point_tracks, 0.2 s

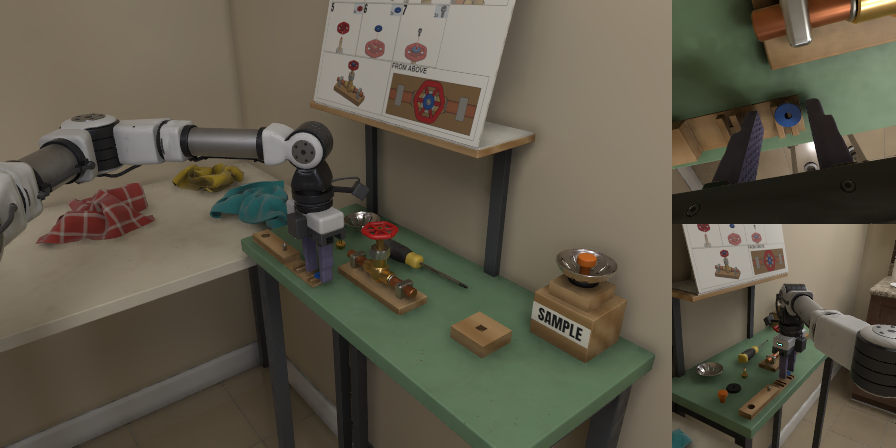R -30 79 927, 5 91 42, 56 32 -76, 38. Camera 485, -4 -90 -42
0: (312.9, 205.0, 0.877)
1: (309.0, 262.1, 0.949)
2: (326.7, 274.8, 0.905)

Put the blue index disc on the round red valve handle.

0: (312.9, 204.9, 0.877)
1: (314.6, 266.0, 0.935)
2: (320.7, 270.4, 0.919)
